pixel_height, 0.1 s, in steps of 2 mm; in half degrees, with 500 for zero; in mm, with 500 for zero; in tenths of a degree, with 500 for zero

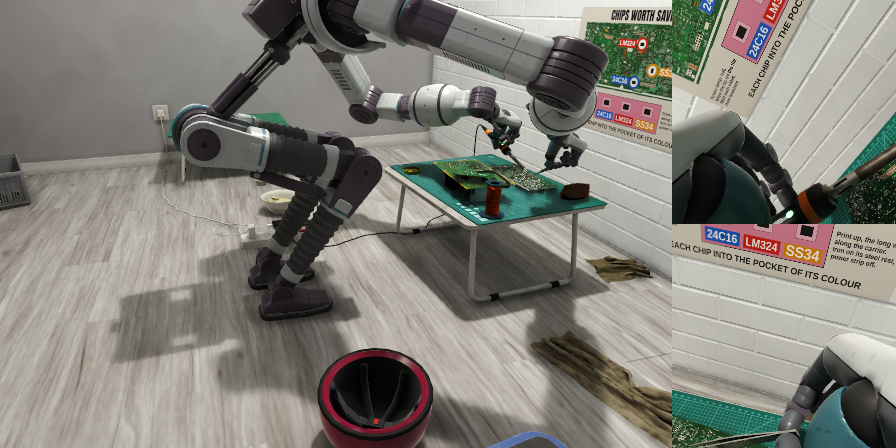R 682 480 1523, -5 93 37, 98 -3 21, 0, tips 25 48 133, 28 65 135, 9 56 79. L 587 465 1798, 3 84 54, -92 24 -32, 17, tips 22 -39 154, 32 -76 153, 5 -76 151. Base. Camera 843, -1 39 92, 100 2 0

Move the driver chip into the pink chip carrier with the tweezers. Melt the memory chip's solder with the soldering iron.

R557168181500500500501t502508496i502492495m500500500 L499138194500500500485t500482495i499508497m500506497 B500500500
